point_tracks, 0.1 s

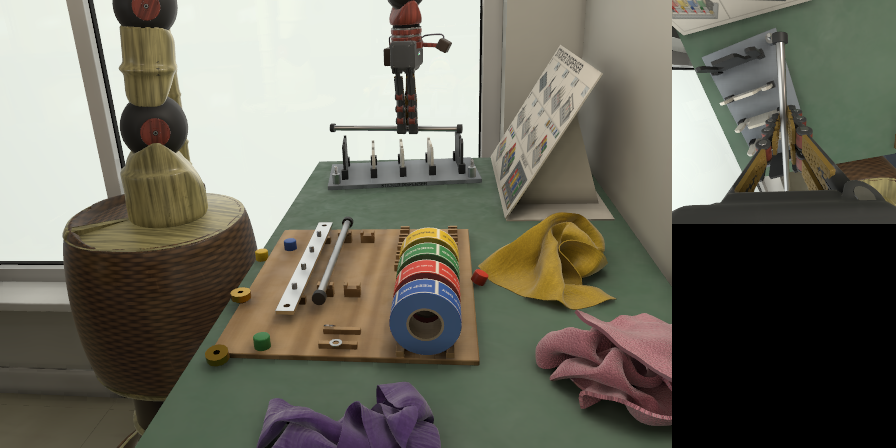R 159 -219 1398, 7 93 36, -33 36 -87, 11. Camera 450, -7 -93 -36
0: (406.2, 67.2, 1.356)
1: (409.3, 121.6, 1.412)
2: (406.0, 124.7, 1.385)

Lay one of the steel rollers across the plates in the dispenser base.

0: (411.2, 61.6, 1.405)
1: (412.6, 114.8, 1.457)
2: (412.1, 116.7, 1.439)
